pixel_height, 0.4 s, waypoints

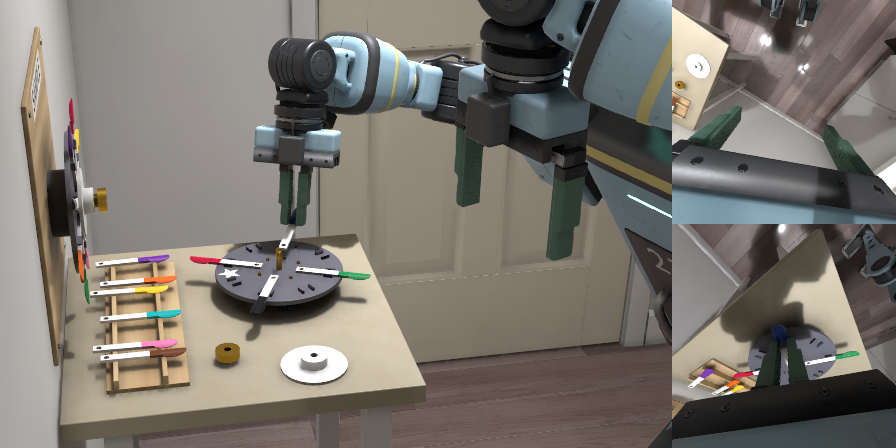R -57 666 1383, -6 96 -28, 98 0 -21, 11. L 152 413 857, 0 100 0, 53 0 -85, 110. Base. Camera 735, 0 44 90, 100 0 0

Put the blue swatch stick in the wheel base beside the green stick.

R293218063500500500497 B500500500
